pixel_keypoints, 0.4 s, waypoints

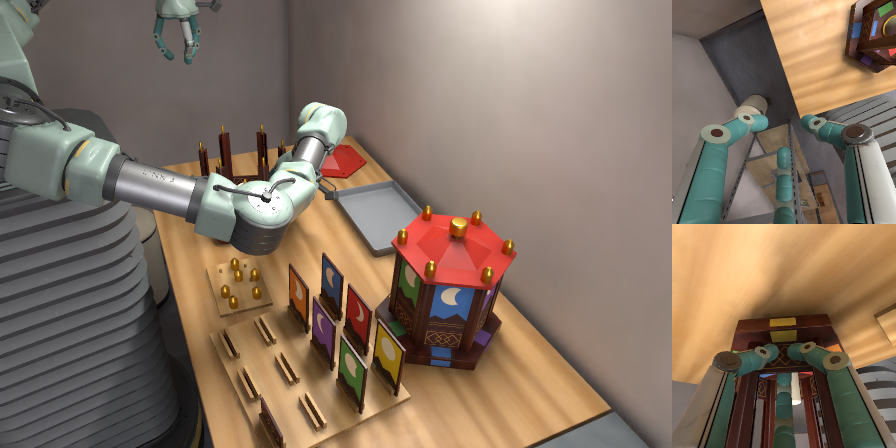R -128 -41 1145, -43 62 66, -77 12 -62, 16, tips 0 -16 147, 13 6 146, -15 9 147. L -367 -408 1244, -4 80 60, 55 52 -66, 43, tips 0 30 147, 25 -15 147, -25 -15 147. Base. Camera 713, 4 -80 -60

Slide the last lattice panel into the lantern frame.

R462406492449461494434464491t500499500i501502500m501500500 L340167500353253498342239502i500500500m500500500 B500500500
